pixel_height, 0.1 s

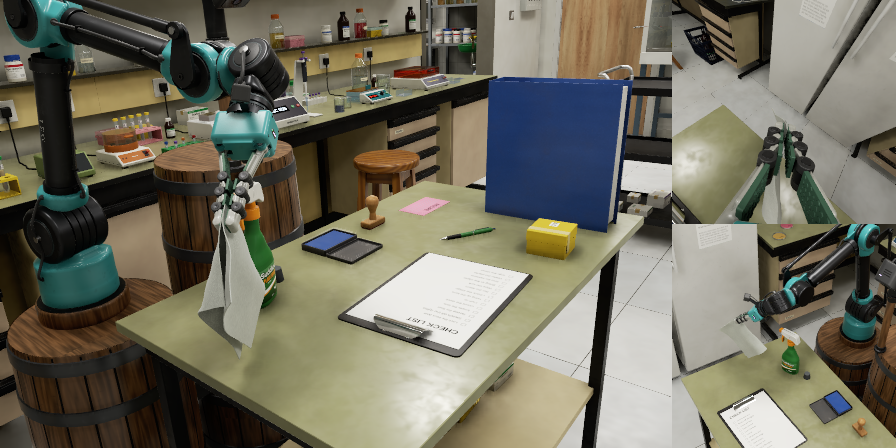R -159 249 714, -14 65 -74, -98 0 19, 3. Camera 494, -2 35 94, 100 6 0

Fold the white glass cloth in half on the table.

R252237217500499500502
